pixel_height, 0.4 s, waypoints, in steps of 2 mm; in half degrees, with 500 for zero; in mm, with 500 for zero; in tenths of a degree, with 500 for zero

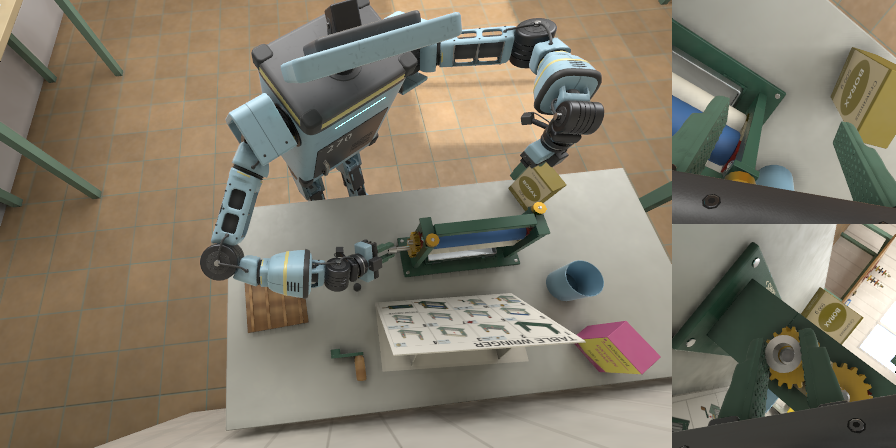R 146 981 308, 77 43 47, -9 -65 76, 24. L 514 797 484, 1 100 0, 88 -1 47, 80. Base. Camera 1962, -2 93 38, 100 2 0

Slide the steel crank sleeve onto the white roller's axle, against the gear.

R390249491500502500476 L527168582500500500500 B499500500
